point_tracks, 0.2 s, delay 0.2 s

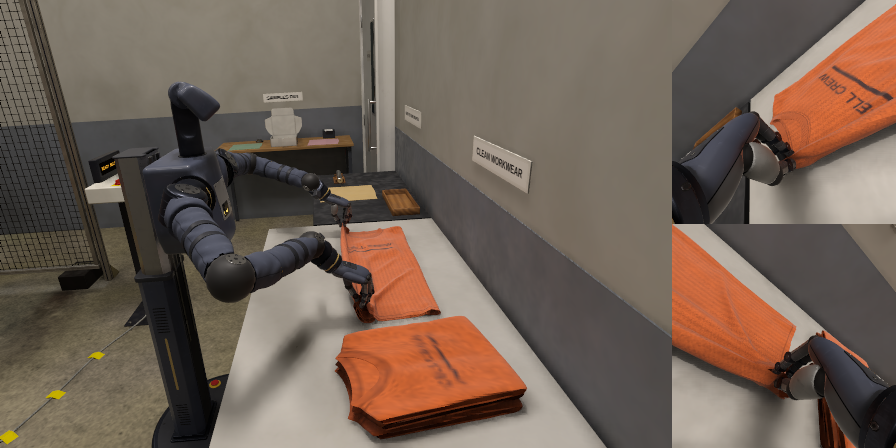R 68 211 1177, 16 92 36, 99 -17 -1, 0, tips 16 41 125, 27 50 125, 5 53 126, -13 47 122, -28 49 110. L 34 -2 1737, 17 92 36, -98 18 1, 0, tips 16 -32 124, 21 -47 125, 5 -47 125, -13 -47 122, -28 -49 110. Base. Camera 1499, -5 -93 -36
0: (353.0, 260.3, 1.134)
1: (355.7, 298.8, 1.177)
2: (362.8, 297.6, 1.177)
3: (0.016, 0.041, 0.125)
4: (0.027, 0.050, 0.125)
5: (0.005, 0.053, 0.126)
6: (-0.013, 0.047, 0.122)
7: (-0.028, 0.049, 0.110)
10: (338.5, 195.2, 1.694)
11: (340.9, 222.9, 1.737)
12: (345.7, 222.0, 1.737)
13: (0.016, -0.032, 0.124)
14: (0.021, -0.047, 0.125)
15: (0.005, -0.047, 0.125)
16: (-0.013, -0.047, 0.122)
17: (-0.028, -0.049, 0.110)
base: (0.000, 0.000, 0.000)

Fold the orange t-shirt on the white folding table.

0: (363.7, 247.3, 1.122)
1: (367.5, 286.5, 1.165)
2: (374.5, 285.1, 1.165)
3: (0.019, 0.072, 0.110)
4: (0.020, 0.037, 0.119)
5: (0.005, 0.042, 0.121)
10: (345.3, 186.4, 1.683)
11: (348.7, 214.3, 1.726)
12: (353.5, 213.3, 1.725)
13: (0.019, -0.062, 0.112)
14: (0.019, -0.032, 0.117)
15: (0.005, -0.039, 0.121)
16: (-0.013, -0.048, 0.122)
